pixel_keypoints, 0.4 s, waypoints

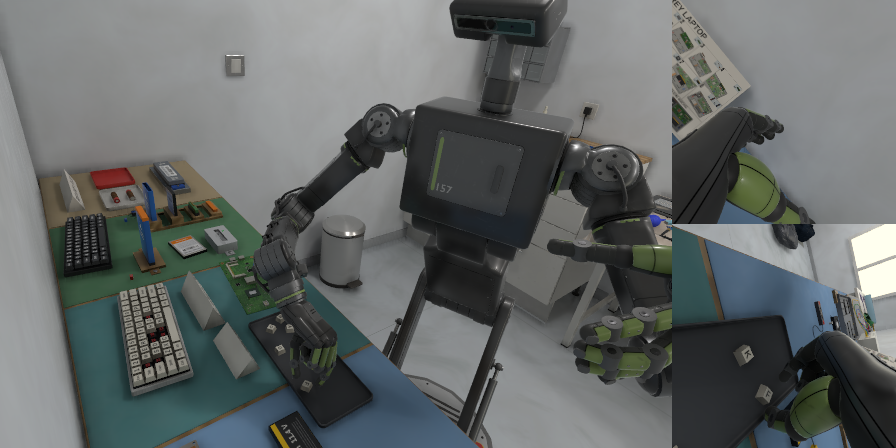R -51 280 752, -20 98 6, 93 21 -29, 18, tips 15 24 125, 15 70 126, 6 43 74, -10 40 66, -22 39 60. L 213 57 360, -97 -2 24, 21 -56 80, 96, tips 15 12 123, 21 -106 124, 4 -106 125, -13 -107 122, -28 -104 102. Base. Camera 633, 8 -88 -46

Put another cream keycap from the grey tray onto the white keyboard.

R484635505465725503478731507t500506500i500493500m500500500r500500500l501500500 L881604501 B500500500
